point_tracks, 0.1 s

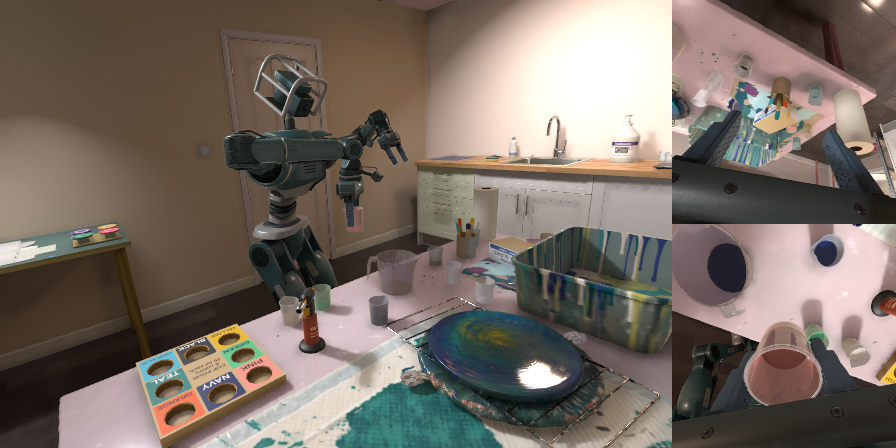R 52 -13 1050, 6 96 27, -30 27 -92, 55. L 274 -274 1493, 46 88 -7, 60 -25 76, 87. Base. Camera 539, -7 -96 -26
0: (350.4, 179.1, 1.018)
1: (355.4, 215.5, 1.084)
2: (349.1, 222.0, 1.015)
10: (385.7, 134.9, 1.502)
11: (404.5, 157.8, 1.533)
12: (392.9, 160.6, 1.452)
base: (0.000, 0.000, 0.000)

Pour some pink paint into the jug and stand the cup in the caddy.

0: (363.9, 184.3, 1.046)
1: (365.2, 219.8, 1.111)
2: (365.9, 225.7, 1.045)
10: (385.8, 135.0, 1.502)
11: (404.6, 157.8, 1.533)
12: (393.0, 160.6, 1.452)
